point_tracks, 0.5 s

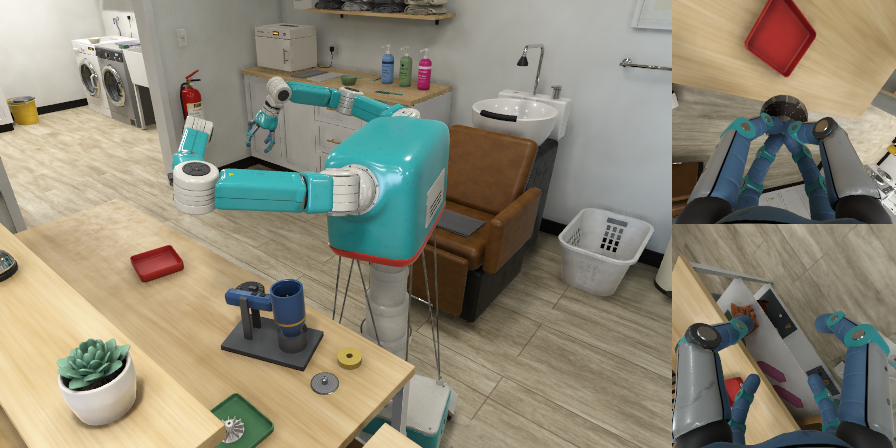R -282 -296 1707, -42 73 53, 72 63 -30, 77, tips 0 -45 123, 46 0 123, 0 46 123, -45 0 123. L -442 -96 1372, -37 69 62, -84 4 -54, 3, tips 0 7 120, 10 0 122, 0 -9 121, -8 0 121. Base. Camera 819, -1 -88 -48
0: (268.5, 112.8, 1.642)
1: (248.0, 133.5, 1.721)
2: (266.0, 149.1, 1.692)
3: (0.000, -0.045, 0.123)
4: (0.046, 0.000, 0.123)
5: (0.000, 0.046, 0.123)
6: (-0.045, 0.000, 0.123)
10: (190.4, 157.8, 1.298)
11: (179.1, 189.9, 1.366)
12: (187.0, 189.9, 1.378)
13: (0.000, 0.007, 0.120)
14: (0.010, 0.000, 0.122)
15: (0.000, -0.009, 0.121)
16: (-0.008, 0.000, 0.121)
base: (0.000, 0.000, 0.000)

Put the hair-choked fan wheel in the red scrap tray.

0: (268.1, 112.7, 1.639)
1: (247.5, 133.4, 1.717)
2: (265.6, 149.1, 1.689)
4: (0.047, 0.000, 0.124)
6: (-0.046, 0.000, 0.123)
10: (190.2, 158.3, 1.294)
11: (179.2, 190.4, 1.364)
12: (186.2, 190.4, 1.374)
13: (0.000, -0.013, 0.104)
14: (-0.022, 0.000, 0.093)
15: (0.000, 0.022, 0.094)
16: (0.022, 0.000, 0.094)
base: (-0.001, 0.000, -0.003)
